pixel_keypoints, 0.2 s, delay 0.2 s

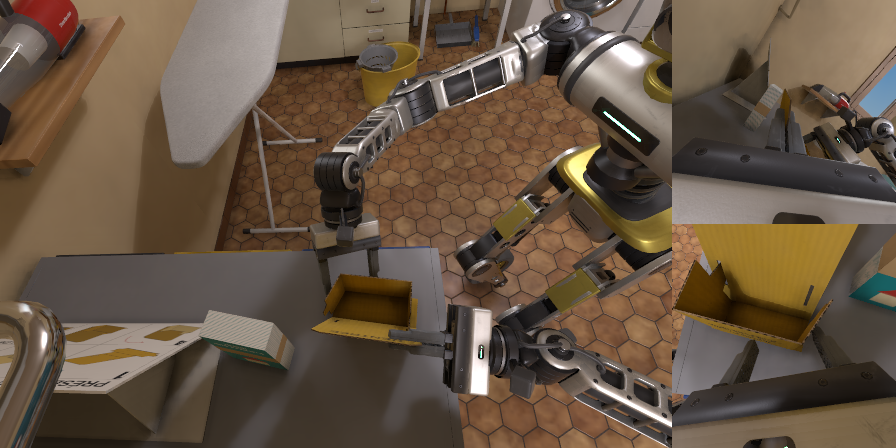R 28 108 651, 12 92 38, -96 21 -19, 75. L 85 160 499, -99 -11 1, 11 -98 14, 2. Base. Camera 1552, -11 -53 -84

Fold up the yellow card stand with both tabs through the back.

R505506490540580502493610484 L646690501560668501559687504 B500500500
